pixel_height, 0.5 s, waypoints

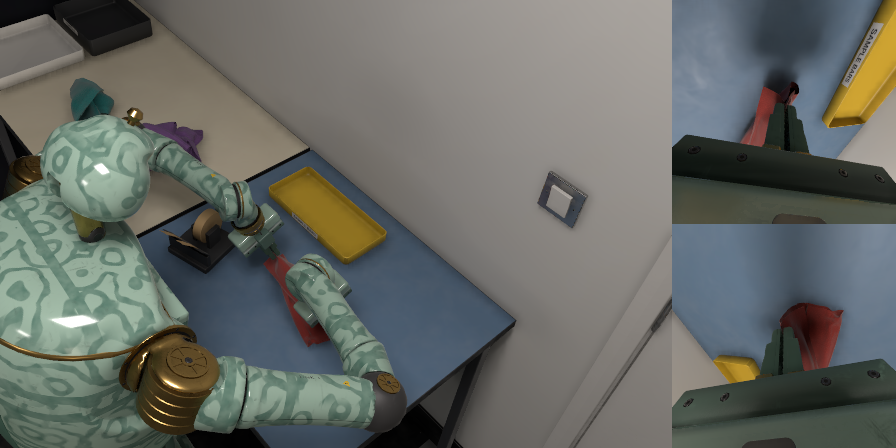R 56 1204 863, 24 92 29, -71 37 -59, 2. L -80 1203 1026, 35 92 15, 71 -37 60, 3. Base. Camera 1282, 4 73 68, 100 -5 0

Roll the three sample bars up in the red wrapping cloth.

R330313077493500510503 L270252078492500510503 B500500500
